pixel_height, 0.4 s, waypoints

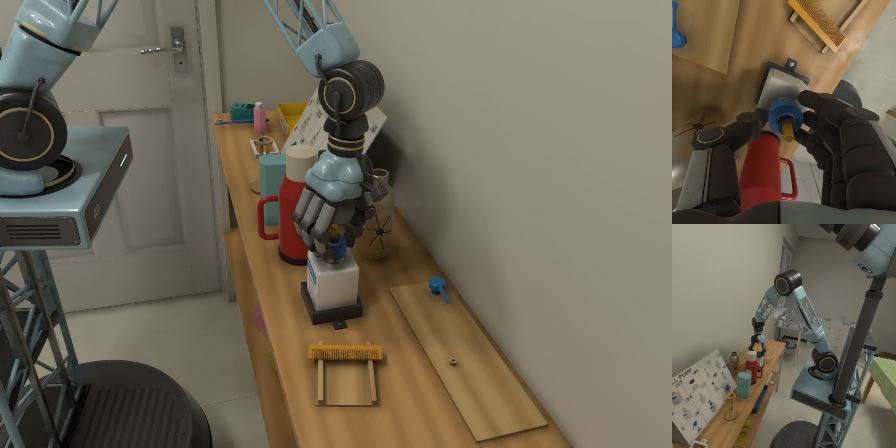R 21 565 837, -6 100 -4, -81 -7 -59, 44, tips 0 -33 176, 30 26 177, 0 34 179, -30 26 177. Base. Camera 714, 2 53 85, 100 -4 0

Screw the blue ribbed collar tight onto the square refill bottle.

R334240148500498500512t500491499i500509500m500507499r500510500 B500500500
